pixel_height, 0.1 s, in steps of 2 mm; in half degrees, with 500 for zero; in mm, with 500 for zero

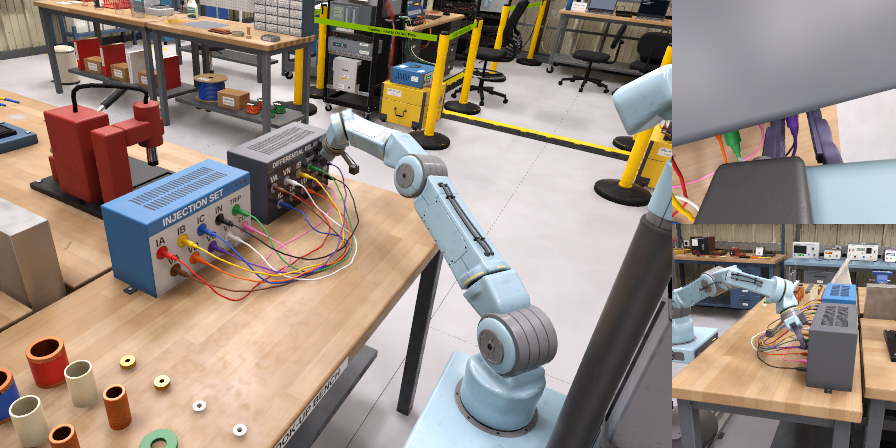R 2 603 1435, -26 79 56, 46 -41 79, 22. Camera 1596, 3 50 87, 100 -6 0

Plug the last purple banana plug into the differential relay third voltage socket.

R327156507499500500500
